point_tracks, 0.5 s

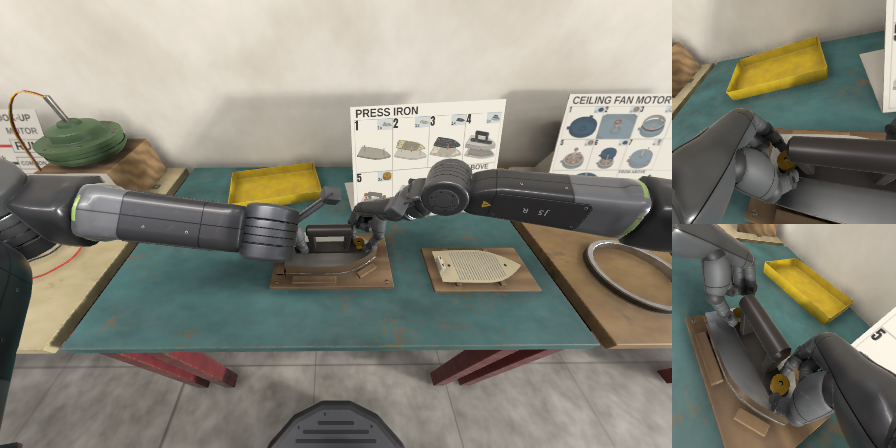R 56 41 521, -22 79 57, -64 -56 52, 12, tips 15 29 124, 15 69 125, 7 45 63, -10 43 56, -22 42 51. L -80 44 517, 25 54 80, 53 62 -58, 12, tips 15 -29 123, 15 -68 126, 7 -45 63, -10 -43 56, -22 -42 51. Base. Head 0 37. Camera 480, 0 -68 -73
0: (376.7, 195.8, 0.453)
1: (364.5, 245.2, 0.512)
2: (354.7, 236.8, 0.529)
3: (0.015, 0.029, 0.124)
4: (0.015, 0.069, 0.125)
5: (0.007, 0.045, 0.063)
6: (-0.010, 0.043, 0.056)
7: (-0.022, 0.042, 0.051)
10: (275.6, 211.8, 0.421)
11: (303.0, 247.3, 0.507)
12: (296.8, 237.9, 0.526)
13: (0.015, -0.029, 0.123)
14: (0.015, -0.068, 0.126)
15: (0.007, -0.045, 0.063)
16: (-0.010, -0.043, 0.056)
17: (-0.022, -0.042, 0.051)
base: (0.000, 0.000, 0.000)
head: (0.000, 0.649)

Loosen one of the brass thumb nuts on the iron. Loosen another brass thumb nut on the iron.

0: (381.9, 204.8, 0.434)
1: (358.8, 246.8, 0.509)
2: (359.2, 235.8, 0.531)
3: (0.015, 0.030, 0.124)
4: (0.015, 0.068, 0.125)
6: (-0.010, 0.042, 0.056)
7: (-0.021, 0.041, 0.052)
10: (276.8, 200.1, 0.443)
11: (295.6, 248.0, 0.506)
12: (302.8, 237.1, 0.528)
13: (0.016, -0.028, 0.123)
14: (0.016, -0.068, 0.125)
15: (0.007, -0.044, 0.063)
17: (-0.021, -0.041, 0.052)
